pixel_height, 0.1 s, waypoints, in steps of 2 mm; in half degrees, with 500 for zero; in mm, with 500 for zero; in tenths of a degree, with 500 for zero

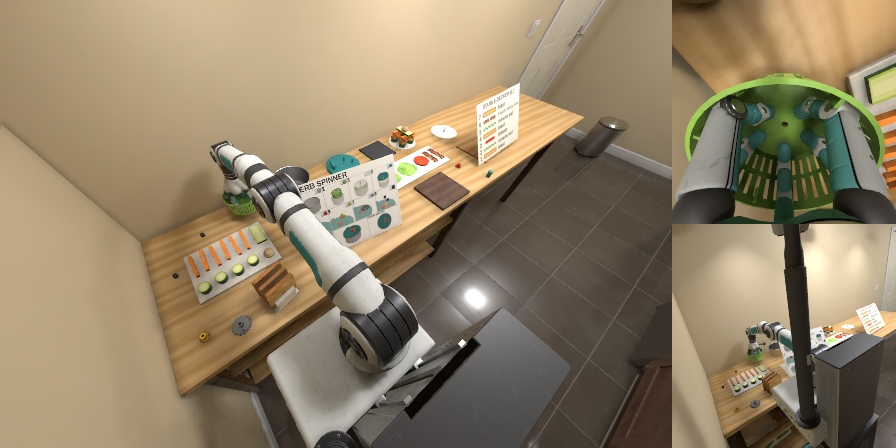R -399 754 713, -3 100 3, -74 0 -68, 44, tips 0 -31 146, 30 -9 146, 18 24 146, -17 25 146, -31 -10 146. Base. Camera 1662, 0 79 62, 100 0 0

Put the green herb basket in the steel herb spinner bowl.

R251187481500501499549t500480501i516493503m516523501r482519501l489496501 B500500500
